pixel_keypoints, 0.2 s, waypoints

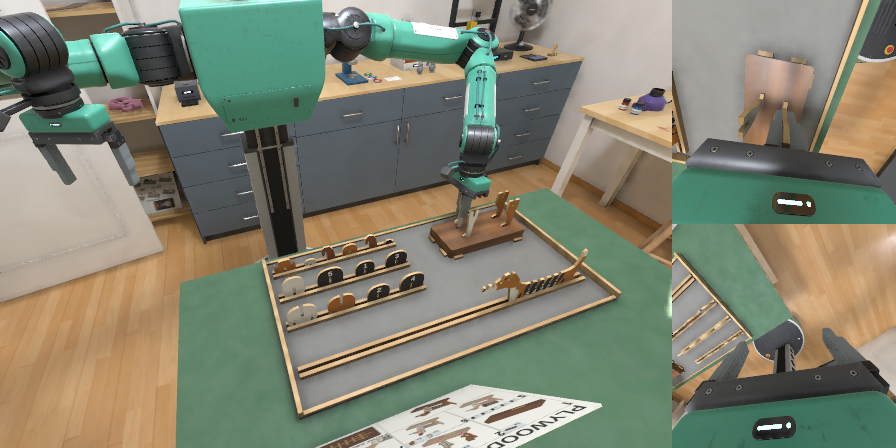R -416 -83 586, 3 77 64, -100 -2 8, 110. L 357 -35 945, 2 83 56, -32 -53 79, 6. Base. Camera 687, -3 -77 -64

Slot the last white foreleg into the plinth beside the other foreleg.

R227328500299429500230428500 L633425503622479499626484507 B500500500
